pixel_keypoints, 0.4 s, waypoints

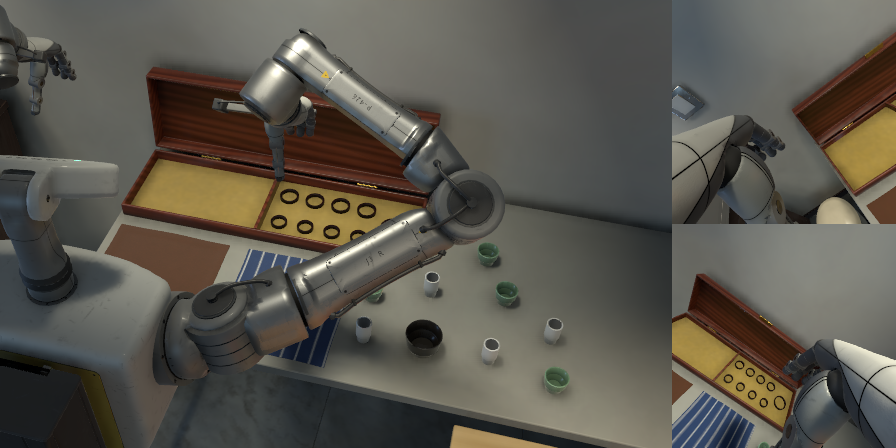R -89 -129 1426, -2 70 72, 24 -69 68, 104, tips 9 -10 133, 25 112 135, 7 113 135, -11 113 131. L -564 -265 1617, -2 70 72, -24 69 -68, 104, tips 9 10 133, 25 -112 135, 6 -113 135, -11 -113 131. Base. Camera 1382, 2 -70 -72

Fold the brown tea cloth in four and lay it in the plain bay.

R441315510434428512453366507t501506501i500494501m500494500r500494500 L208232503208334505235283502t501494501i500506501m500506500r500506500 B500500500
